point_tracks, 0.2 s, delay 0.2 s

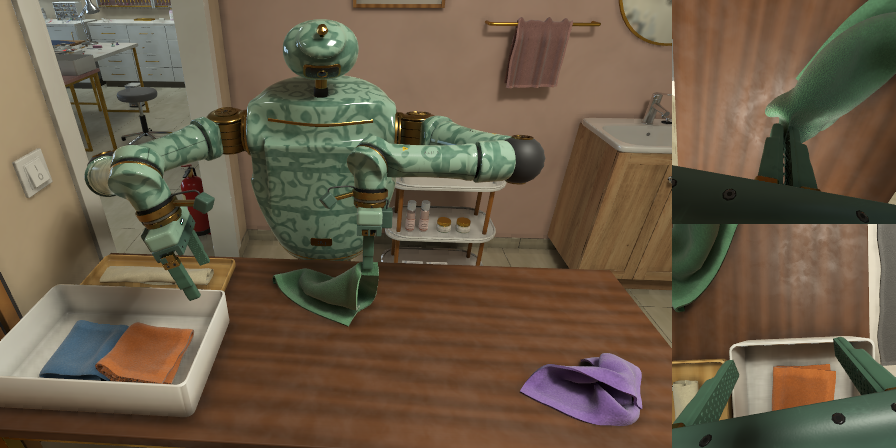R -251 92 793, 31 82 48, 11 47 -88, 100. L 65 78 896, -1 96 28, 7 -28 96, 4. Base. Camera 686, 0 -86 -51
0: (163.6, 218.7, 0.736)
1: (201.7, 255.9, 0.846)
2: (190.6, 293.4, 0.741)
10: (368.7, 204.1, 0.862)
11: (366.8, 258.8, 0.908)
12: (366.8, 263.1, 0.885)
base: (0.000, 0.000, 0.000)

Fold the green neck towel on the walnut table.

0: (163.6, 218.8, 0.736)
1: (201.6, 256.0, 0.846)
2: (190.6, 293.5, 0.741)
10: (390.0, 231.7, 0.857)
11: (385.9, 283.2, 0.910)
12: (387.9, 288.3, 0.890)
